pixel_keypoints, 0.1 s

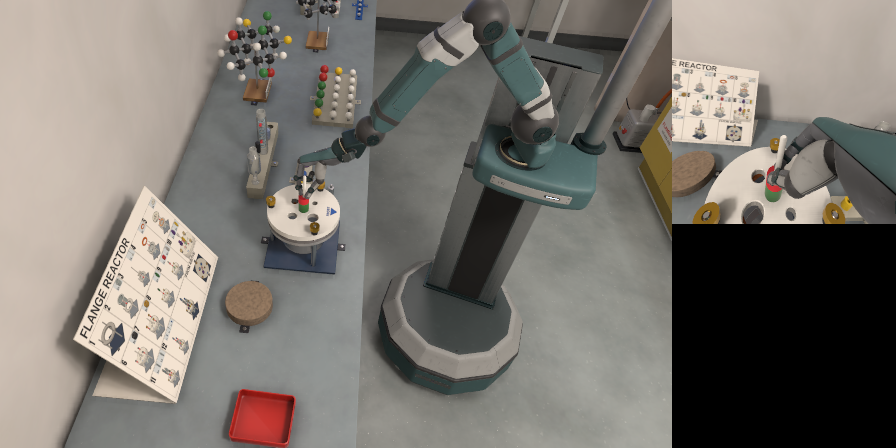R -84 -83 1361, -30 90 32, -89 -38 24, 0, tips 17 34 124, 17 52 122, 6 44 66. Base. Camera 1173, 5 -67 -74

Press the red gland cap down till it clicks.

R481391504472457505466453505t501524490i502487494m500500498 B500500500
